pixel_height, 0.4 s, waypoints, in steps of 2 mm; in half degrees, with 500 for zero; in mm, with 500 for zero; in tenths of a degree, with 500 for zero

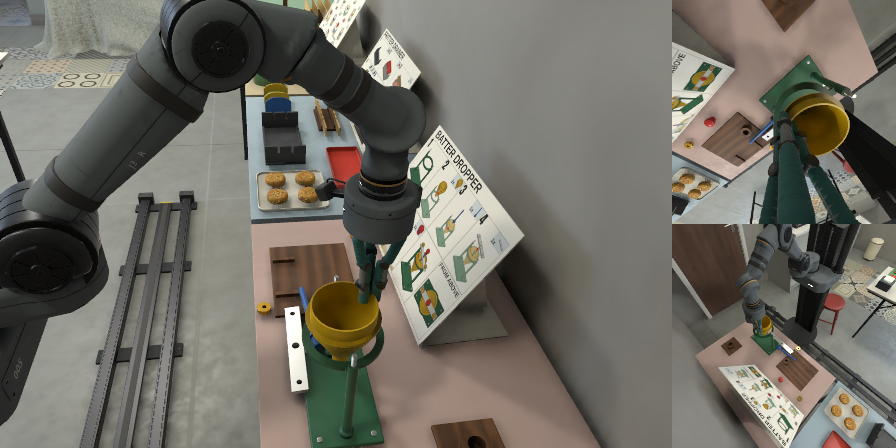R 80 571 581, 0 100 0, 18 0 -98, 6. Base. Camera 1541, 3 60 80, 100 -5 0

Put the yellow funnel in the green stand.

R368297478500500500494
